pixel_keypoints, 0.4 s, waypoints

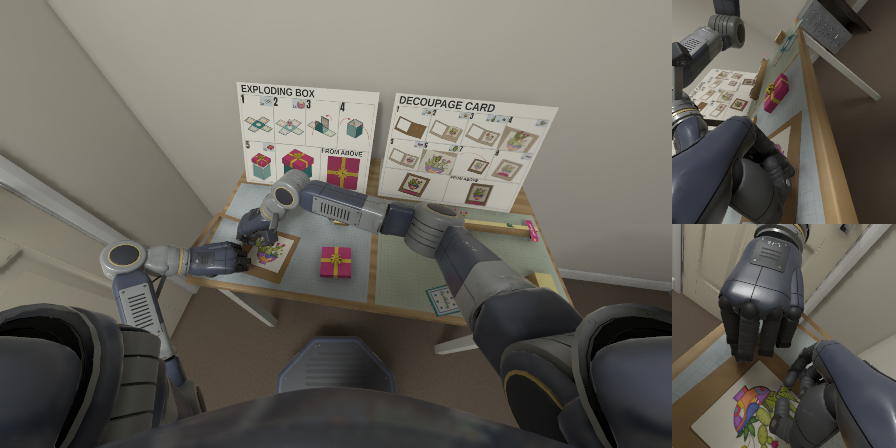R -214 60 632, -2 63 77, -100 -7 3, 5, tips 18 34 106, 18 63 107, 6 44 64, -10 42 57, -22 41 52. L -248 119 601, 24 26 94, -96 18 20, 0, tips 21 -44 80, 17 -49 125, 6 -44 74, -10 -40 66, -22 -38 60. Base. Head 0 56. Camera 580, 0 -56 -83

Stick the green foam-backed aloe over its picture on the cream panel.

R412491515426531514421531513t500503499i500498499m500500500r500499501l500500500 L374559503404565502411564502t500500500i500502500m500500500r500501500l500500500 B500500500
